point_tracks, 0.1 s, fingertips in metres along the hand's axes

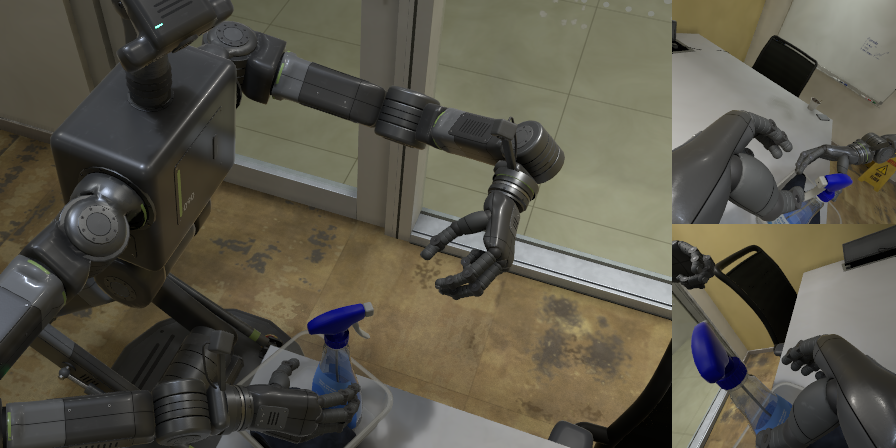R -20 221 1143, 41 -20 89, 88 35 -33, 82, tips 15 -2 124, 21 96 126, 4 96 125, -12 96 122, -27 93 108. L 141 61 1100, -85 50 15, -30 -71 63, 42, tips 15 -18 124, 24 -75 125, 6 -75 125, -10 -40 66, -22 -38 59. Camera 1939, 0 -66 -75
0: (281.6, 412.4, 1.037)
1: (290.5, 363.4, 1.160)
2: (353.0, 393.2, 1.127)
3 thumb: (0.015, -0.002, 0.124)
4 index: (0.021, 0.096, 0.126)
5 middle: (0.004, 0.096, 0.125)
6 ring: (-0.012, 0.096, 0.122)
7 little: (-0.027, 0.093, 0.108)
10: (515.2, 224.1, 1.082)
11: (429.1, 250.9, 1.120)
12: (446.4, 284.6, 1.081)
13 thumb: (0.015, -0.018, 0.124)
14 index: (0.024, -0.075, 0.125)
15 middle: (0.006, -0.075, 0.125)
16 ring: (-0.010, -0.040, 0.066)
17 little: (-0.022, -0.038, 0.059)

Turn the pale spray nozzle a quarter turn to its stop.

0: (287.3, 406.1, 1.057)
1: (297.6, 359.7, 1.178)
2: (353.5, 385.6, 1.149)
3 thumb: (0.015, 0.004, 0.124)
4 index: (0.021, 0.092, 0.126)
5 middle: (0.004, 0.091, 0.125)
6 ring: (-0.012, 0.092, 0.122)
7 little: (-0.027, 0.088, 0.109)
10: (511.0, 225.5, 1.084)
11: (425.1, 252.2, 1.121)
12: (442.3, 285.9, 1.082)
15 middle: (0.007, -0.076, 0.125)
16 ring: (-0.010, -0.041, 0.066)
17 little: (-0.021, -0.038, 0.059)
